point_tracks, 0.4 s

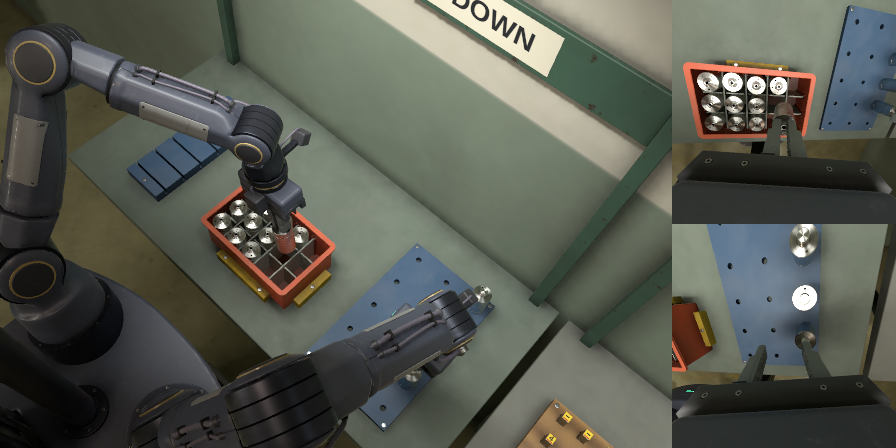R 115 217 1052, -15 38 91, 71 69 -16, 50. L -98 -3 1099, 9 58 81, 72 52 -46, 9. Base. Camera 1138, 3 -49 -87
0: (422.5, 336.1, 0.942)
1: (387.7, 336.1, 1.057)
2: (417.5, 365.8, 1.046)
10: (267.7, 178.3, 1.002)
11: (285.3, 225.8, 1.092)
12: (274.5, 217.4, 1.105)
base: (0.000, 0.000, 0.000)

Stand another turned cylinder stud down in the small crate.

0: (425.6, 342.5, 0.943)
1: (398.7, 351.1, 1.059)
2: (430.2, 379.5, 1.037)
10: (276.7, 191.4, 1.006)
11: (284.3, 230.3, 1.107)
12: (276.5, 223.4, 1.114)
